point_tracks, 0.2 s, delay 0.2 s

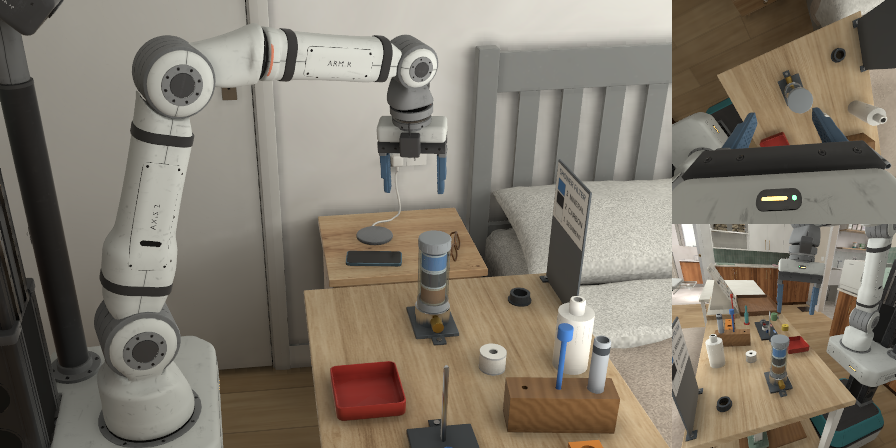R 134 -67 1361, 8 83 55, 98 3 -20, 80. Camera 1612, -3 -89 -45
0: (410.9, 120.6, 1.295)
1: (384.1, 183.2, 1.371)
2: (442.5, 184.6, 1.351)

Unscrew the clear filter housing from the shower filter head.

0: (425.1, 132.5, 1.311)
1: (394.7, 196.4, 1.376)
2: (452.9, 200.1, 1.356)
